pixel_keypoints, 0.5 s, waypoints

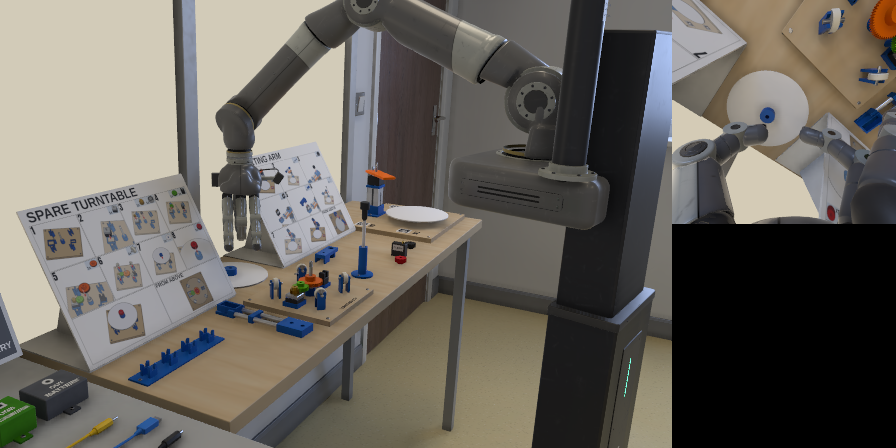R -226 27 1545, -2 97 26, 18 26 -95, 38, tips 0 -32 158, 30 124 157, 0 30 160, -30 124 157. Base. Camera 1356, 3 -96 -27

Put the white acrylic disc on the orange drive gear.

R394471527389538521400546534t500500500i500500500m500499500r500499500 B500500501
